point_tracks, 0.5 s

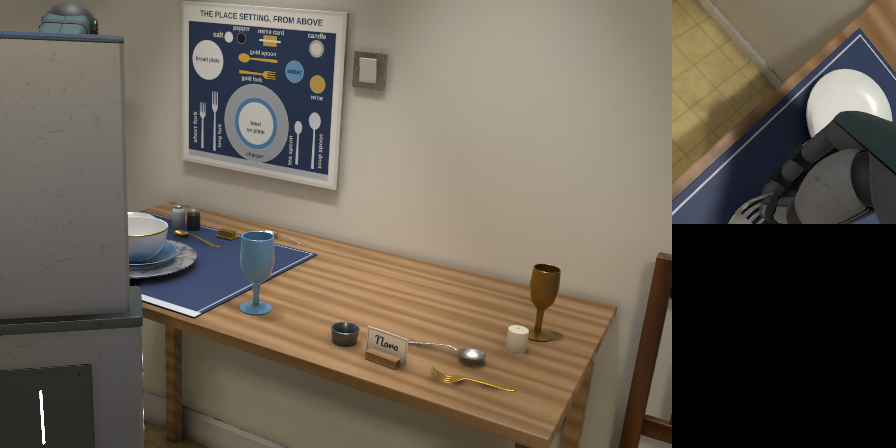R -605 -30 1734, -30 91 -30, 30 39 87, 0, tips 16 39 124, 21 51 124, 4 52 124. Base. Camera 583, 6 -95 -29
0: (100.6, 165.8, 1.770)
1: (78.1, 208.6, 1.725)
2: (83.2, 212.0, 1.743)
3: (0.016, 0.039, 0.124)
4: (0.021, 0.051, 0.124)
5: (0.004, 0.052, 0.124)
base: (0.000, 0.000, 0.000)

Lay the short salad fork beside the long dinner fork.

0: (100.6, 165.7, 1.766)
1: (78.2, 208.6, 1.722)
2: (83.3, 212.0, 1.739)
3: (0.018, 0.057, 0.117)
4: (0.020, 0.042, 0.120)
5: (0.004, 0.048, 0.122)
